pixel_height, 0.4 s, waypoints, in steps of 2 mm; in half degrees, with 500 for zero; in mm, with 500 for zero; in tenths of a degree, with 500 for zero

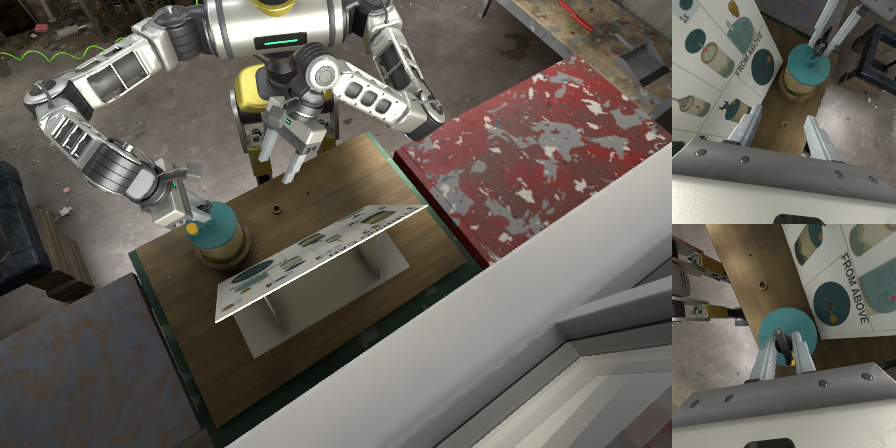R -245 678 327, 32 94 14, 38 0 -93, 23. L -97 636 405, -40 82 -41, -71 1 71, 60. Base. Camera 1793, 3 91 41, 100 -3 0

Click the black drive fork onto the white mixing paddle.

R203214546500501500478 L275165578 B500500500
